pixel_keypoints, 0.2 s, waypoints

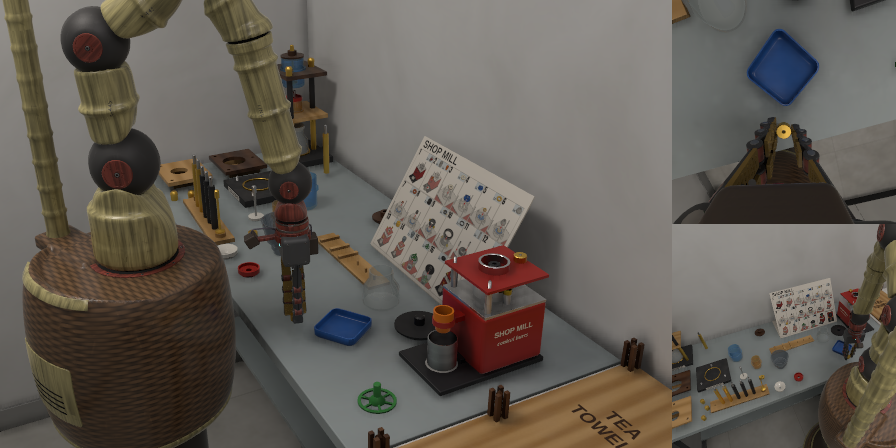R -80 172 1598, 2 90 43, 21 42 -88, 23. Camera 907, -2 -90 -43

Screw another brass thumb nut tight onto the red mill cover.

R473525481471600479478612484
